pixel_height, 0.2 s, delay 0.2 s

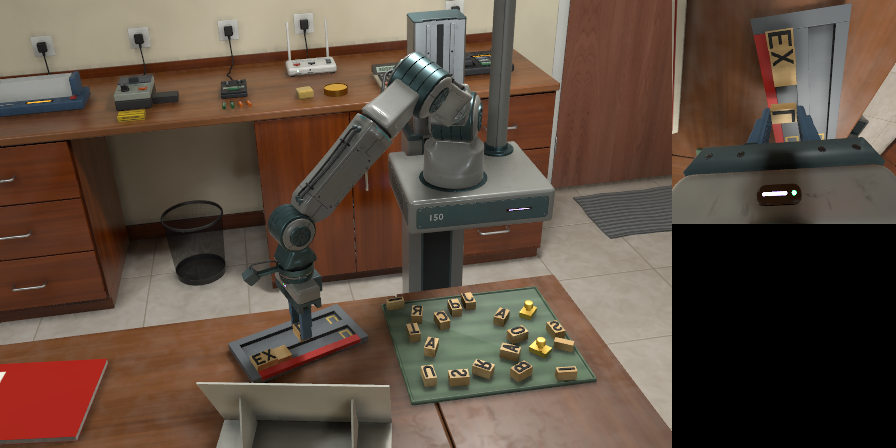R -112 854 1123, 0 100 0, -45 0 89, 35. Base. Camera 928, -3 49 87, 100 5 0

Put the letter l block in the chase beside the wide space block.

R292331063499498501490 B500500500
